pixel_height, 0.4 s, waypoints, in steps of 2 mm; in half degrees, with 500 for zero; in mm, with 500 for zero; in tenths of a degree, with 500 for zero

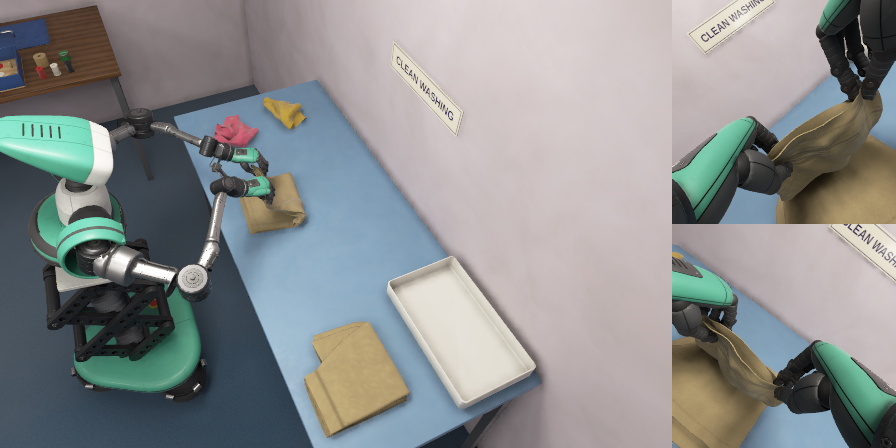R -224 1346 1227, 17 96 21, 83 -25 50, 0, tips 14 42 124, 21 54 126, 5 54 126, -13 47 122, -27 49 110. L -251 1375 1363, 41 91 0, -91 40 -12, 0, tips 15 -43 122, 16 -58 126, 4 -56 125, -13 -50 121, -27 -52 109. Base. Camera 2320, 2 77 63, 100 -2 0

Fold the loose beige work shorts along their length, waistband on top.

R257202474501500497500t505533481i498477489m500489494r500501500l500500500 L255179461502500492500t505473486i503521491m501509496r500499500l500499500 B500500500
